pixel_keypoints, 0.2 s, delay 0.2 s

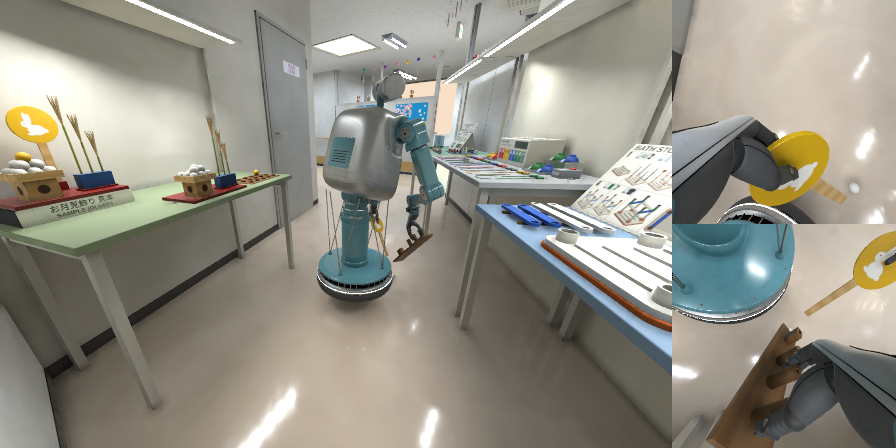R 502 70 1499, 42 86 -28, -34 44 83, 75, tips 15 2 125, 21 93 126, 3 91 126. L 308 -13 1849, 29 93 -24, 49 -36 -79, 3, tips 16 -38 124, 20 -57 125, 4 -55 125. Base. Camera 1036, -1 -93 -37

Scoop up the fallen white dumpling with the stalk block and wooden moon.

R569499509583520514575527504t499529498i498487501m502484498 L534482507539502510538503505t505470486i499519491m501511494 B500500500
